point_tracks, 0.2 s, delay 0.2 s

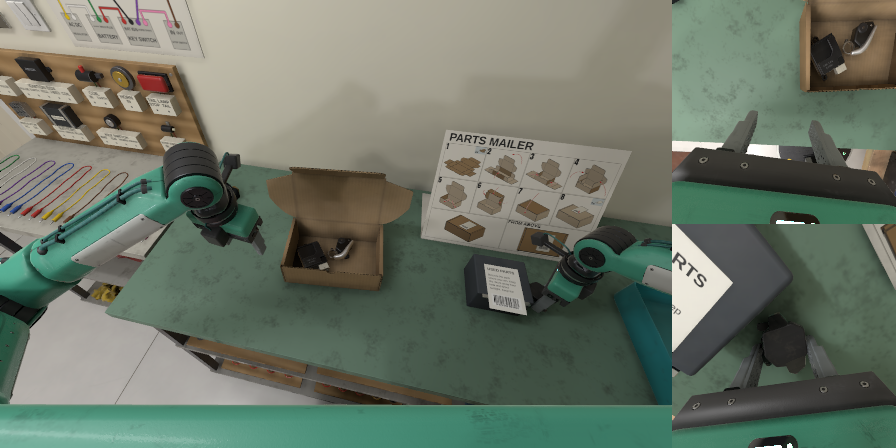R 501 179 693, 0 64 77, 70 -55 46, 54. L -186 39 577, 6 51 86, 95 25 -21, 67. Base. Head 0 50. Camera 669, 0 -64 -77
0: (573.4, 271.9, 0.601)
1: (536.0, 307.6, 0.676)
2: (547.2, 287.2, 0.710)
10: (218.6, 209.9, 0.473)
11: (262.1, 248.0, 0.568)
12: (224.2, 236.8, 0.586)
base: (0.000, 0.000, 0.000)
head: (0.001, 0.873)

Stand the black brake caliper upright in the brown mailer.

0: (584.5, 262.8, 0.575)
1: (545.2, 299.5, 0.652)
2: (554.9, 281.5, 0.681)
10: (215.5, 205.6, 0.467)
11: (267.9, 245.7, 0.552)
12: (232.5, 228.4, 0.589)
